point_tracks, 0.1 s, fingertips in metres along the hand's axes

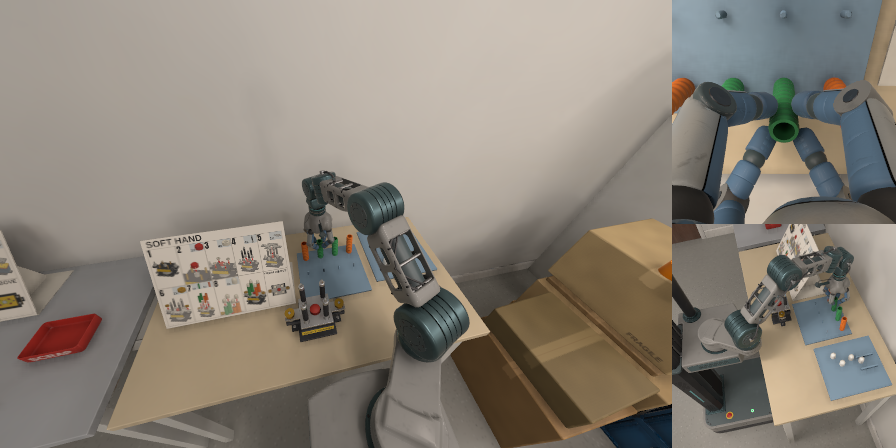R -65 73 897, 0 74 67, -84 -36 40, 27, tips 0 -21 158, 22 0 158, 0 25 157, -22 0 157. Base. Camera 748, 0 -75 -67
0: (317.0, 218.7, 0.817)
1: (323.5, 243.7, 0.888)
2: (313.9, 239.0, 0.906)
3 thumb: (0.000, -0.021, 0.158)
4 index: (0.022, 0.000, 0.158)
5 middle: (0.000, 0.025, 0.157)
6 ring: (-0.022, 0.000, 0.157)
base: (0.000, 0.000, 0.000)

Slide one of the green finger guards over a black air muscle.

0: (317.0, 218.6, 0.816)
1: (322.5, 243.2, 0.889)
2: (314.8, 239.5, 0.904)
3 thumb: (0.000, -0.015, 0.158)
4 index: (0.017, 0.000, 0.158)
5 middle: (0.000, 0.021, 0.157)
6 ring: (-0.017, 0.000, 0.157)
